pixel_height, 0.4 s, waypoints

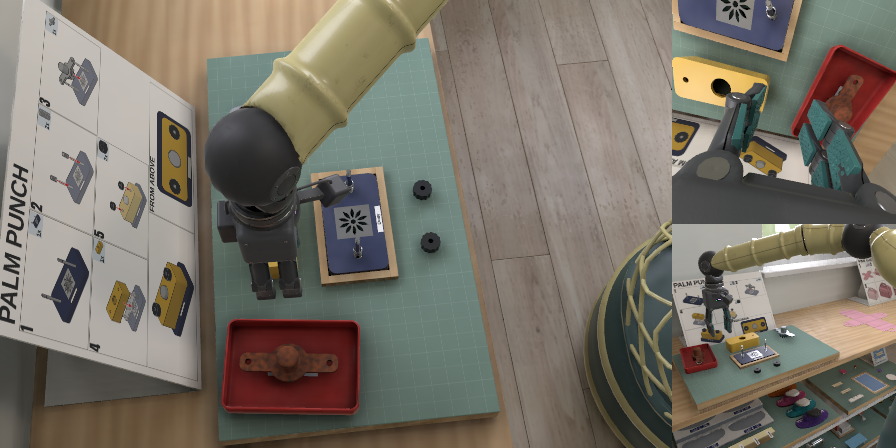R -88 830 371, 0 100 0, 7 0 -100, 50. Camera 964, -2 89 45, 100 3 0

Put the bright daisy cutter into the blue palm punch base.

R268144134499482500500
